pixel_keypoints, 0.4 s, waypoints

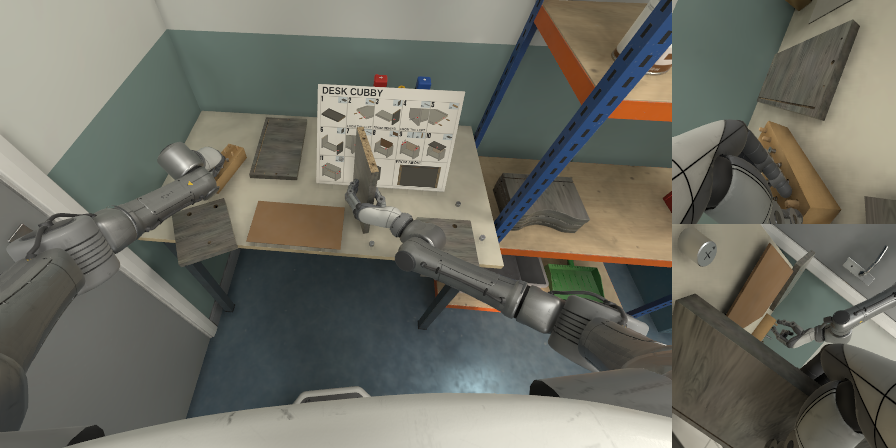R 74 -99 857, -17 -81 56, -99 14 -9, 23, tips 15 30 134, 25 69 136, 6 69 135, -11 69 132. L -390 -147 970, -38 36 85, -43 75 -50, 5, tips 16 -35 134, 17 -66 135, 7 -47 80, -11 -43 71. Base. Head -5 56. Camera 1585, 0 -56 -83

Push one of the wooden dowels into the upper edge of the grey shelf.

R536498500529445499522446501t501505500i500491500m500492500r500490500 L377397501372434499379423504t500500500i499498500m501500501r500500499 B500500500
